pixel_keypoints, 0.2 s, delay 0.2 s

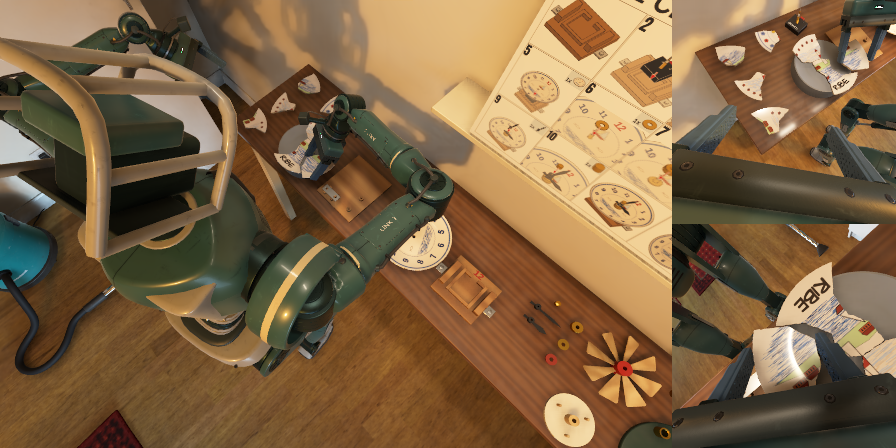R -67 -167 970, -48 52 71, -22 -85 48, 74. L -320 -387 930, 68 29 67, -5 93 -36, 110. Base. Camera 906, -6 -37 -93

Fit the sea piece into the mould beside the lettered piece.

R494365515477426517472392512 L337243500 B500500500
